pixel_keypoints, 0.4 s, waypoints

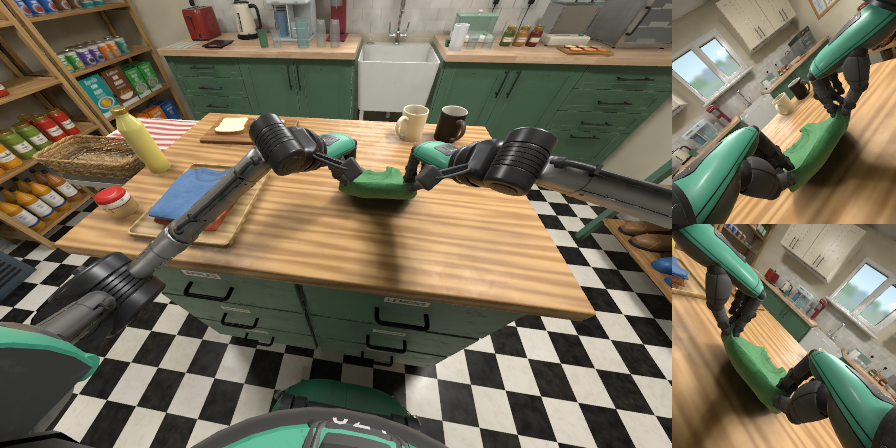R 164 -87 486, -8 40 91, -27 -89 36, 2, tips 16 38 124, 20 56 127, 4 55 126, -13 47 121, -27 49 110. L 25 -106 499, 20 41 89, -50 82 -27, 0, tips 16 -36 125, 21 -50 126, 3 -48 126, -13 -47 122, -27 -49 110. Base. Head 9 43. Camera 1307, -2 -65 -76

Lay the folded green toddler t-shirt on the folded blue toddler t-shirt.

R653224139597329259594317247t504535483i499475489m500488494r500500500l499501500 L485214154510320257514304246t504463482i497521490m502511494r500499500l500500500
